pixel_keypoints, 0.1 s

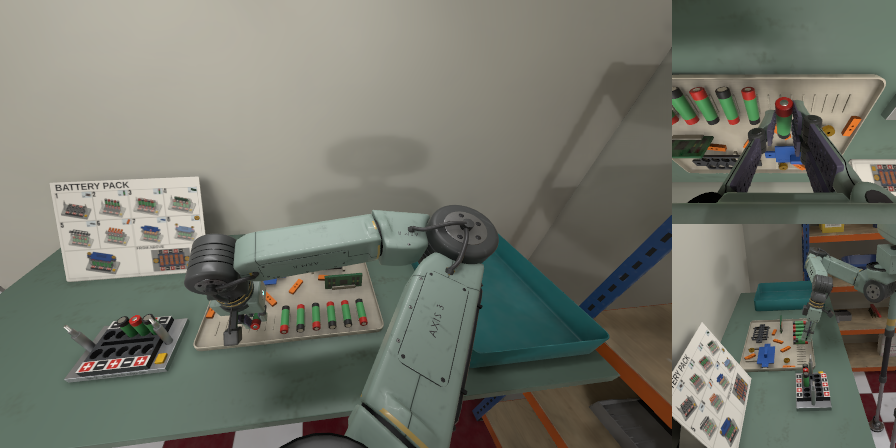R -185 212 529, -3 62 78, -99 6 -9, 20. Base. Camera 560, 0 -81 -58

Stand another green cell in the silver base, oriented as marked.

R391590501411641458402643461
